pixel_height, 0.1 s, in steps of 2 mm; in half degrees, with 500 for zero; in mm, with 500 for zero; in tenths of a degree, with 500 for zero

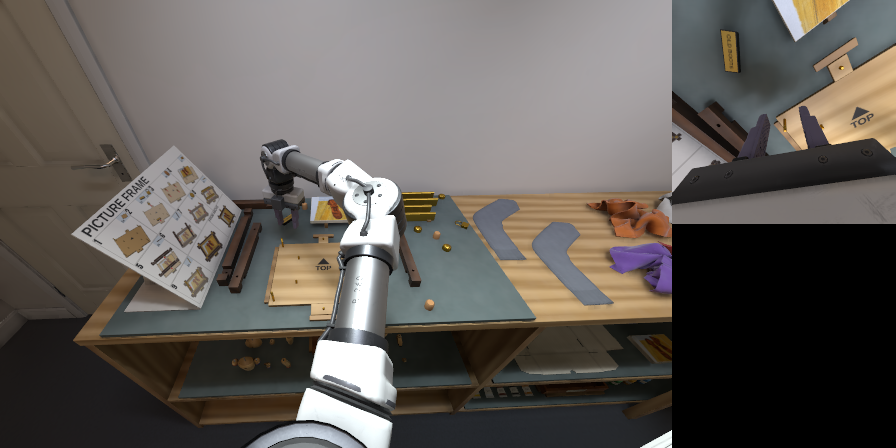R -150 497 610, 1 100 -2, 95 -2 -32, 42. Base. Camera 1430, 0 64 77, 100 0 0

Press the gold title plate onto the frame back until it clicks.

R290221461501518500501
